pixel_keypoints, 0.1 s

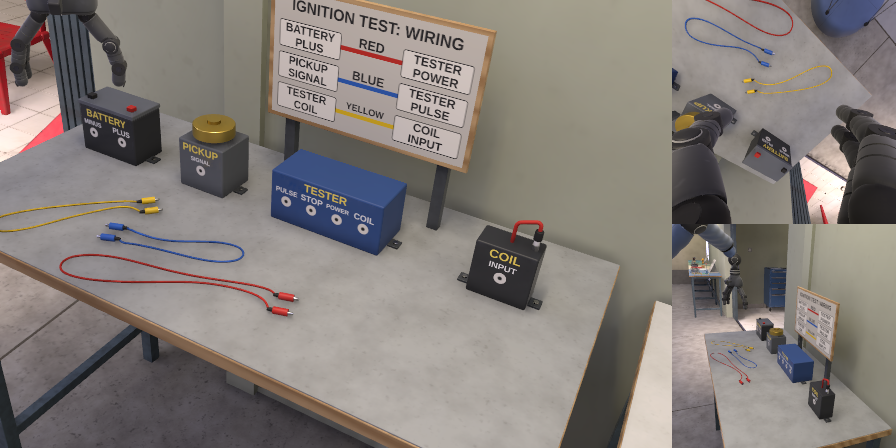R -464 -264 1238, -9 83 55, -99 -1 -16, 137, tips 0 -81 177, 15 79 179, -15 79 179. Base. Camera 778, 8 -83 -55

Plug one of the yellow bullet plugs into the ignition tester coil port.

R243209517288314508211298528t500507500i500489500m500489500 B500500500
